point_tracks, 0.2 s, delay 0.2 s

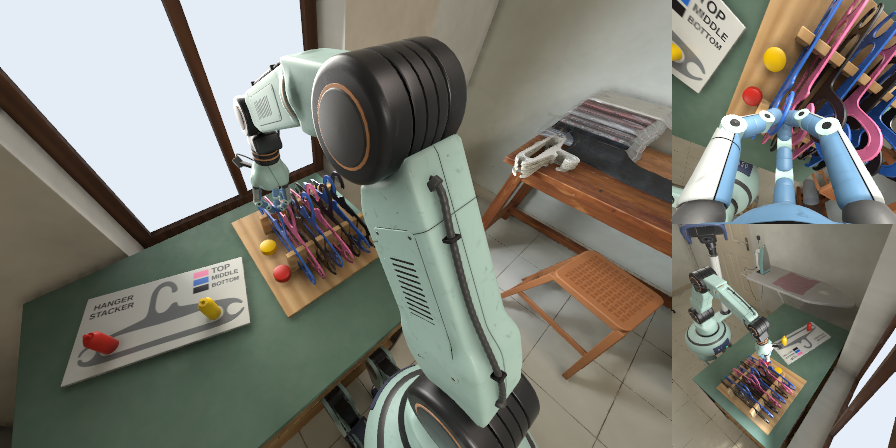R -163 -47 664, -4 67 74, 80 -42 43, 1, tips 0 -11 146, 5 4 145, -6 4 146. Base. Camera 668, 0 -66 -75
0: (268.0, 168.6, 0.576)
1: (271.5, 207.1, 0.660)
2: (278.4, 204.2, 0.669)
3: (0.000, -0.011, 0.146)
4: (0.005, 0.004, 0.145)
5: (-0.006, 0.004, 0.146)
base: (0.000, 0.000, 0.000)

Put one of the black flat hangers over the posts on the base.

0: (268.1, 168.7, 0.576)
1: (270.2, 207.7, 0.658)
2: (279.8, 203.6, 0.670)
3: (0.000, -0.016, 0.147)
4: (0.009, 0.007, 0.146)
5: (-0.010, 0.007, 0.146)
